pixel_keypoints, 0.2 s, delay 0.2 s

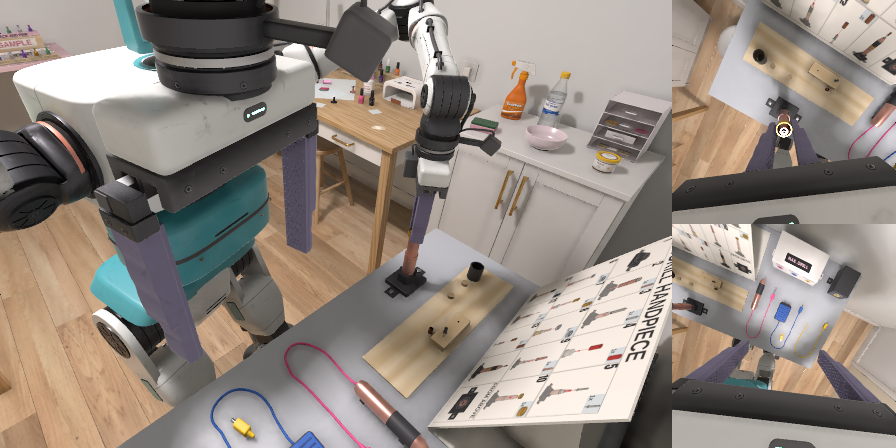R -72 48 313, -4 79 61, -52 51 -69, 128. L 156 13 722, -4 79 61, -14 60 -79, 28. Base. Camera 588, 4 -79 -61

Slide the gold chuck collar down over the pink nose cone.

R395390500 L590438513578522527579513497
